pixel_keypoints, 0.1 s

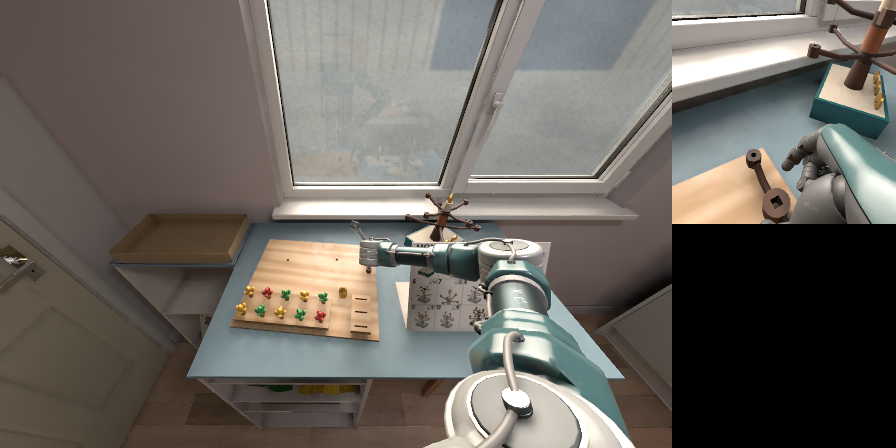R 130 112 869, -26 40 88, 83 -37 42, 35, tips 15 12 124, 15 81 126, 6 44 74, -10 40 66, -21 39 59. Base. Head -30 40. Camera 1616, 0 -76 -64

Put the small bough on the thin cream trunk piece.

R546527503528546505536539499t500500500i500500500m500500500r500500500l500500500 B500500500
